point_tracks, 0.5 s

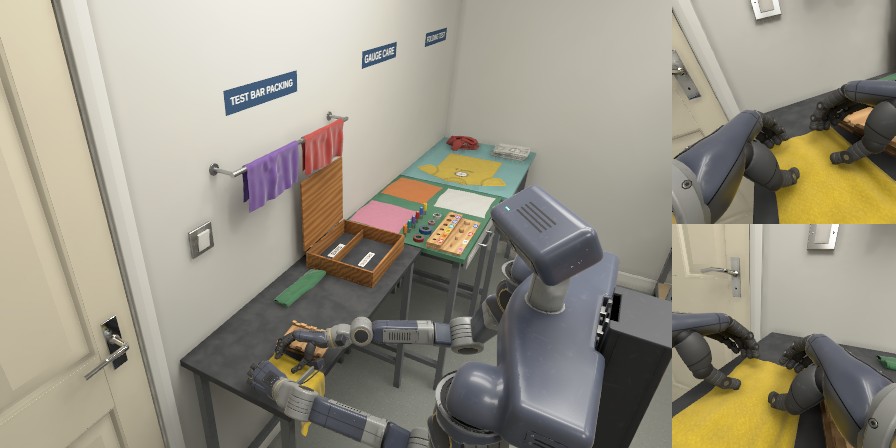R -144 400 1357, -62 78 2, -77 -61 19, 46, tips 15 15 124, 21 76 125, 4 76 125, -13 76 122, -28 78 109. L -181 429 1303, -11 43 90, 78 60 -19, 46, tips 15 -16 124, 21 -76 125, 4 -77 125, -12 -77 122, -27 -79 109. Base. Camera 1831, 1 -88 -48
0: (311.1, 328.4, 1.354)
1: (294.0, 368.1, 1.351)
2: (277.2, 353.0, 1.363)
3: (0.015, 0.015, 0.124)
4: (0.021, 0.076, 0.125)
5: (0.004, 0.076, 0.125)
6: (-0.013, 0.076, 0.122)
7: (-0.028, 0.078, 0.109)
10: (269.3, 370.4, 1.195)
11: (279.0, 384.4, 1.297)
12: (261.3, 368.9, 1.309)
13: (0.015, -0.016, 0.124)
14: (0.021, -0.076, 0.125)
15: (0.004, -0.077, 0.125)
16: (-0.012, -0.077, 0.122)
17: (-0.027, -0.079, 0.109)
base: (0.000, 0.000, 0.000)

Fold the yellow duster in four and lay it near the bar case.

0: (304.8, 327.5, 1.365)
1: (288.4, 367.2, 1.361)
2: (270.9, 351.7, 1.374)
3: (0.010, 0.013, 0.124)
5: (0.004, 0.075, 0.125)
6: (-0.013, 0.077, 0.122)
10: (262.7, 369.0, 1.206)
11: (273.6, 383.8, 1.306)
12: (254.7, 367.1, 1.320)
13: (0.012, -0.010, 0.125)
16: (-0.012, -0.078, 0.122)
